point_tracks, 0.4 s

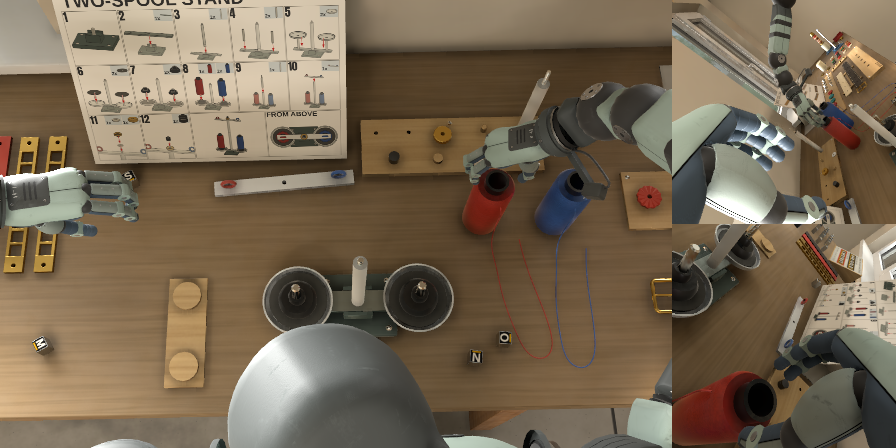R 232 -68 1093, 2 35 94, -100 -6 4, 53, tips 12 6 104, 20 72 105, 5 73 105, -8 34 56. L -253 -3 855, 42 22 88, -88 34 33, 45, tips 13 -11 105, 18 -68 106, 3 -68 106, -10 -69 102. Base. Camera 1935, -1 -35 -94
0: (515.6, 136.7, 0.980)
1: (524.4, 176.4, 1.091)
2: (472.4, 173.6, 1.094)
3: (0.012, 0.006, 0.104)
4: (0.020, 0.072, 0.105)
5: (0.005, 0.073, 0.105)
6: (-0.008, 0.034, 0.056)
10: (23.5, 192.4, 0.749)
11: (85.0, 229.9, 0.866)
12: (130.5, 209.7, 0.844)
13: (0.013, -0.011, 0.105)
14: (0.018, -0.068, 0.106)
15: (0.003, -0.068, 0.106)
16: (-0.010, -0.069, 0.102)
base: (0.000, 0.000, 0.000)

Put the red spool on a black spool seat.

0: (513.6, 140.7, 0.989)
1: (522.6, 179.7, 1.100)
2: (470.8, 176.9, 1.103)
10: (23.7, 192.5, 0.749)
11: (84.9, 230.0, 0.866)
12: (130.8, 209.7, 0.844)
13: (0.013, -0.010, 0.105)
